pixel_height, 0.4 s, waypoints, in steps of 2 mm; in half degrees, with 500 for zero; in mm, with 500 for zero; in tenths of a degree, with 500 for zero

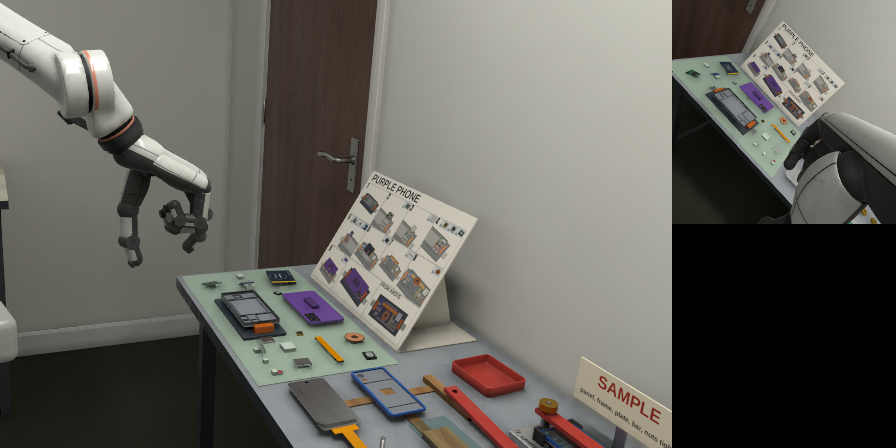R -239 372 1066, 1 100 -4, 78 2 62, 46, tips 22 16 177, 22 106 167, 9 62 106, -14 56 93, -30 55 85. Base. Camera 1395, 2 28 96, 100 -8 0

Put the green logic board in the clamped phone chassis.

R182234507499499497483t501514481i502492490m500500500r500500500l501500500 B500500500
